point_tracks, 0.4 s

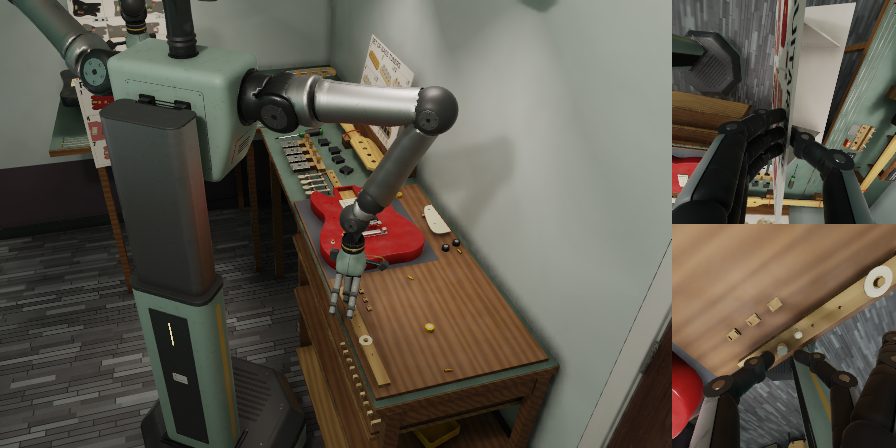R 37 186 1557, -4 85 52, -25 50 -83, 21, tips 0 -20 145, 23 103 129, 0 19 147, -23 103 129. L -615 -477 1867, -5 77 64, -42 -60 68, 0, tips 0 9 144, 23 -6 146, 0 -6 146, -23 -6 146. Base. Camera 1122, 2 -81 -59
0: (351.2, 255.8, 1.494)
1: (350.3, 288.1, 1.574)
2: (346.9, 297.2, 1.540)
3: (0.000, -0.020, 0.145)
4: (0.023, 0.103, 0.129)
5: (0.000, 0.019, 0.147)
6: (-0.023, 0.103, 0.129)
10: (137.4, 38.3, 1.791)
11: (143.0, 73.2, 1.874)
12: (144.1, 75.8, 1.861)
13: (0.000, 0.009, 0.144)
14: (0.023, -0.006, 0.146)
15: (0.000, -0.006, 0.146)
16: (-0.023, -0.006, 0.146)
base: (0.000, 0.000, 0.000)

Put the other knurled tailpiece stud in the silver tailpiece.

0: (350.9, 260.7, 1.503)
1: (350.1, 292.5, 1.583)
2: (346.7, 301.6, 1.549)
5: (0.000, 0.018, 0.146)
10: (137.4, 38.0, 1.790)
11: (143.0, 72.9, 1.874)
12: (144.1, 75.6, 1.860)
13: (0.000, -0.013, 0.131)
14: (0.023, 0.008, 0.138)
15: (0.000, 0.009, 0.138)
16: (-0.023, 0.008, 0.139)
